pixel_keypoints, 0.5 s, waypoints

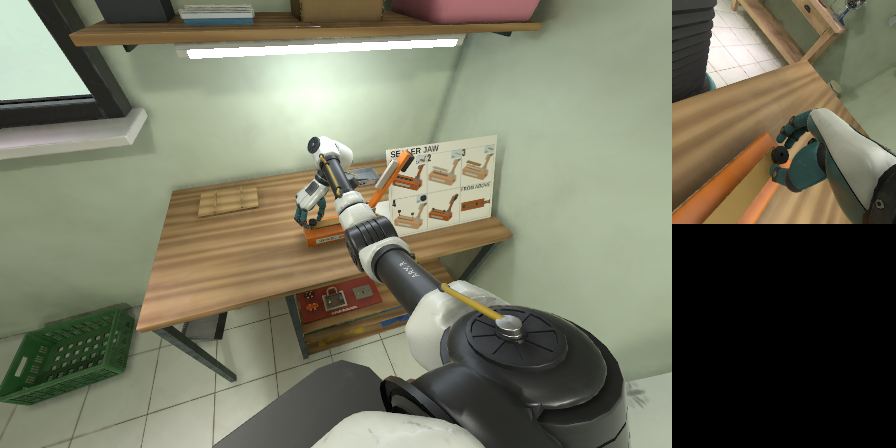R -76 -9 780, -2 68 73, -81 42 -42, 32, tips 15 24 124, 24 71 125, 6 70 125, -10 40 66, -21 39 60. Base. Head -34 45. Camera 1449, 2 -68 -73

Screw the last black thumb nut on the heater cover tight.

R474452500481490497470498503t500503500i500496500m500494500r500500500l500500499 B500500500 E501500
